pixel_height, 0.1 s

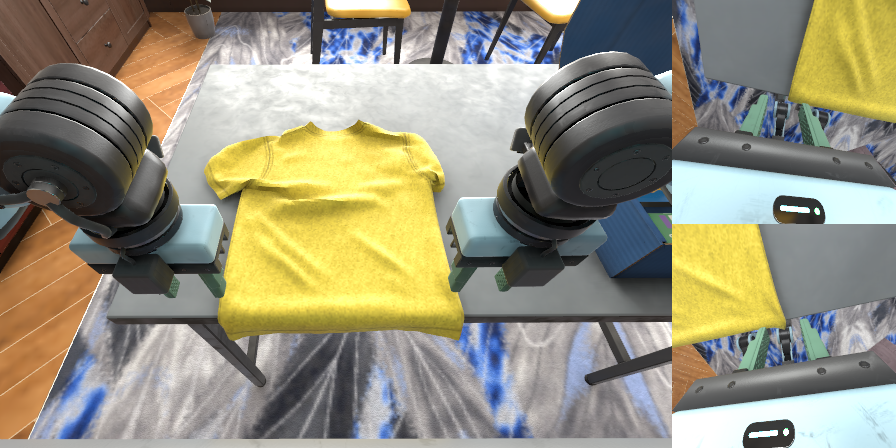R 165 340 165, 1 100 0, 100 -1 1, 44. L -162 345 160, 0 100 0, 100 0 1, 44. Base. Head 0 54. Camera 415, 0 81 58, 100 0 0

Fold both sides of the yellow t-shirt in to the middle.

R480279074 L193285070 B500500500 E500499
